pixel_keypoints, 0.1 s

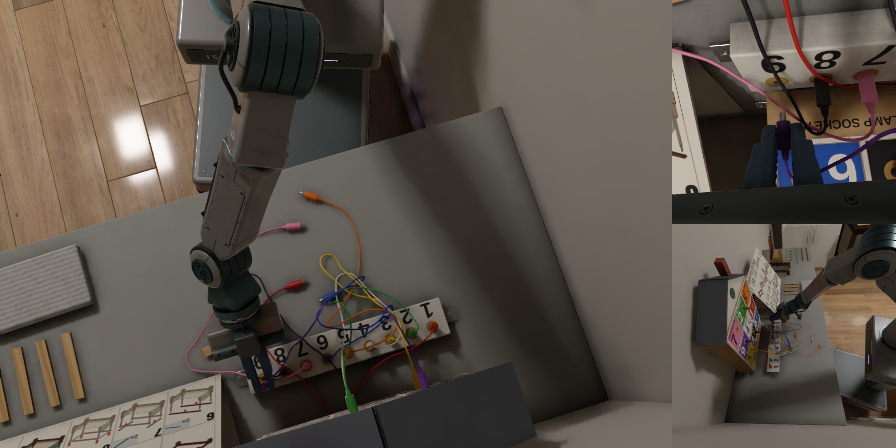R -114 245 1210, 23 88 42, 96 -28 6, 11. Camera 1309, -1 -21 -98

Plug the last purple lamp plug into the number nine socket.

R405638502421735502433729502
